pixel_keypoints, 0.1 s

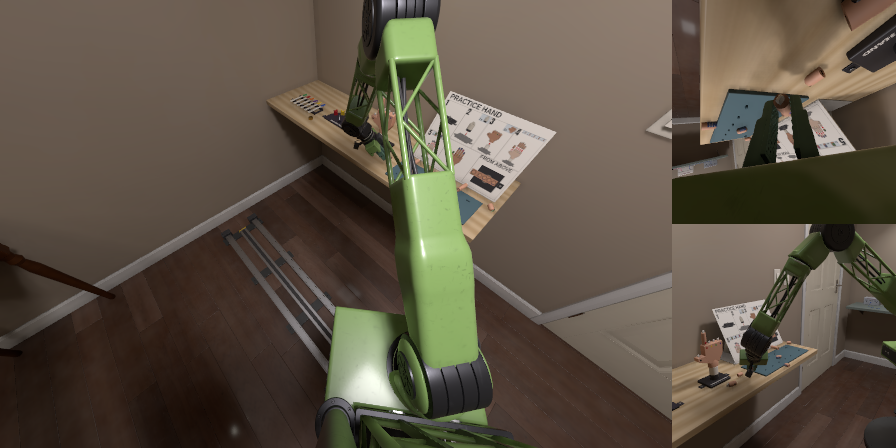R 233 -313 1055, 65 40 65, 3 -86 51, 17. Base. Camera 725, 0 -58 -82

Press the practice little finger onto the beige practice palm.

R534370485548398490549392481 B500500500
